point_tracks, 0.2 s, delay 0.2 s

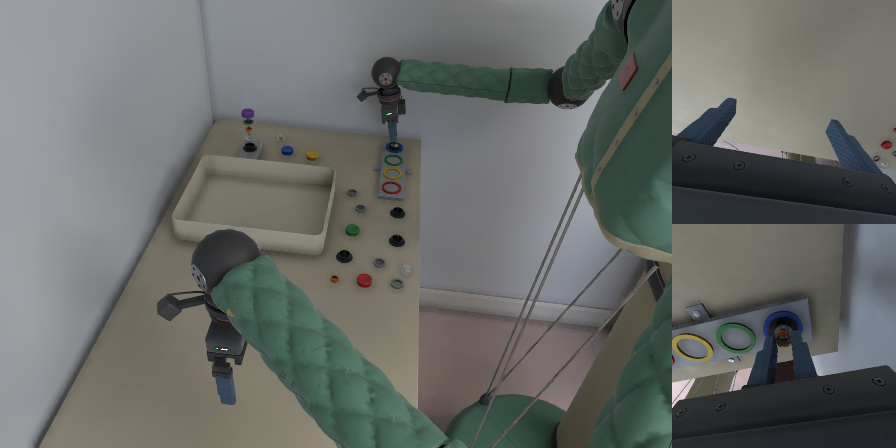R 177 -274 1773, 15 76 63, 12 -65 75, 18. L -146 207 863, -4 75 65, 12 -65 75, 110. Base. Camera 1803, 4 -75 -65
0: (388.7, 99.3, 1.697)
1: (392.0, 137.5, 1.758)
2: (392.6, 130.9, 1.787)
10: (231.4, 308.4, 0.784)
11: (247.5, 327.1, 0.912)
12: (226.2, 399.0, 0.814)
base: (0.000, 0.000, 0.000)

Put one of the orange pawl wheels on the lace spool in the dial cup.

0: (389.3, 101.1, 1.700)
1: (392.7, 138.2, 1.765)
2: (393.1, 133.5, 1.786)
10: (231.7, 308.2, 0.784)
11: (247.8, 326.8, 0.912)
12: (226.5, 398.7, 0.814)
